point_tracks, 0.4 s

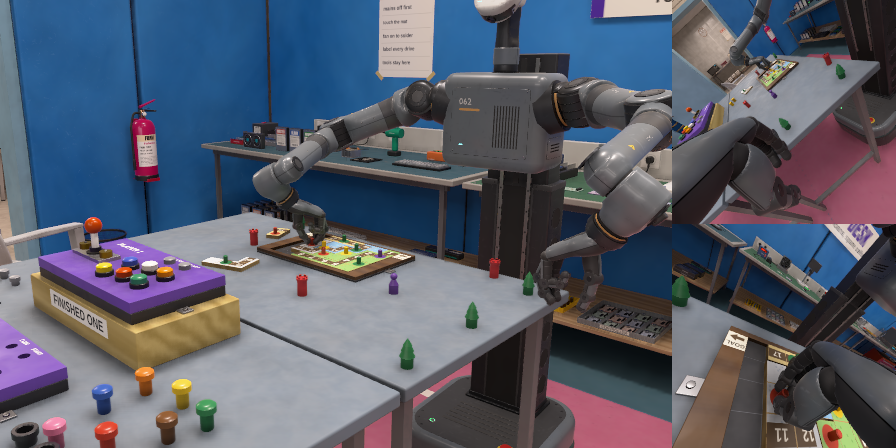R -71 43 1757, 7 94 34, 91 -20 37, 4, tips 17 38 121, 25 59 124, 6 58 123, -13 40 63. L 396 128 1074, -1 97 25, 65 20 -74, 34, tips 17 -21 123, 26 -72 125, 6 -72 125, -13 -40 66. Base. Camera 511, 0 -97 -25
0: (305.9, 197.5, 1.717)
1: (305.7, 239.3, 1.753)
2: (313.5, 237.5, 1.761)
3: (0.017, 0.038, 0.121)
4: (0.025, 0.059, 0.124)
5: (0.006, 0.058, 0.123)
6: (-0.013, 0.040, 0.063)
10: (574.0, 230.1, 1.043)
11: (581.5, 302.5, 1.053)
12: (552.2, 293.4, 1.094)
13: (0.017, -0.021, 0.123)
14: (0.026, -0.072, 0.125)
15: (0.006, -0.072, 0.125)
16: (-0.013, -0.040, 0.066)
base: (0.000, 0.000, 0.000)

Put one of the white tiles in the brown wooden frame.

0: (301.9, 184.5, 1.720)
1: (301.5, 226.5, 1.756)
2: (310.1, 224.6, 1.765)
3: (0.017, 0.037, 0.120)
4: (0.025, 0.059, 0.123)
5: (0.006, 0.058, 0.122)
6: (-0.013, 0.041, 0.064)
10: (574.1, 230.1, 1.043)
11: (581.9, 302.6, 1.053)
12: (552.3, 293.5, 1.093)
13: (0.016, -0.021, 0.123)
